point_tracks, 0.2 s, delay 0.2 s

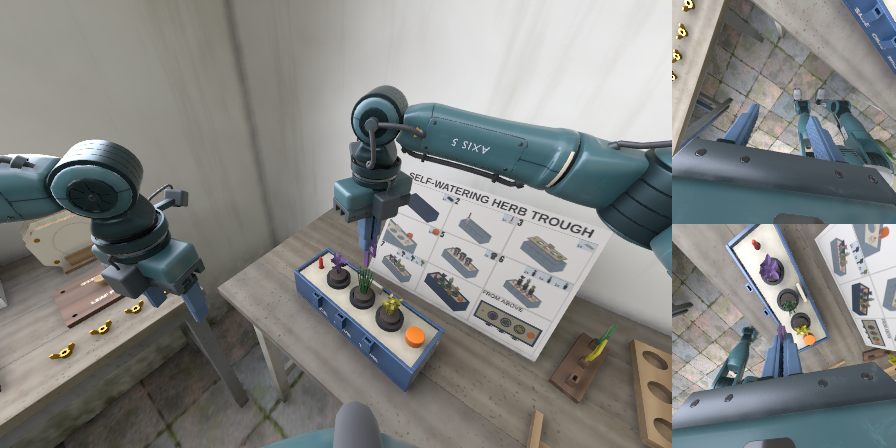R 55 30 456, 0 79 61, 89 -28 36, 3. L -232 118 388, -2 78 63, 95 20 -23, 67. Base. Head 4 38. Camera 577, 0 -79 -62
0: (373.1, 178.3, 0.383)
1: (361.4, 242.4, 0.452)
2: (372.4, 238.5, 0.460)
10: (141.0, 244.0, 0.313)
11: (202.1, 311.5, 0.378)
12: (153.8, 295.6, 0.398)
base: (0.000, 0.000, 0.000)
head: (0.063, 0.664)

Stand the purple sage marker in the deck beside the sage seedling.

0: (322.8, 196.4, 0.428)
1: (320.2, 252.6, 0.496)
2: (328.3, 247.7, 0.507)
10: (140.9, 244.0, 0.313)
11: (202.3, 311.6, 0.378)
12: (153.7, 295.6, 0.398)
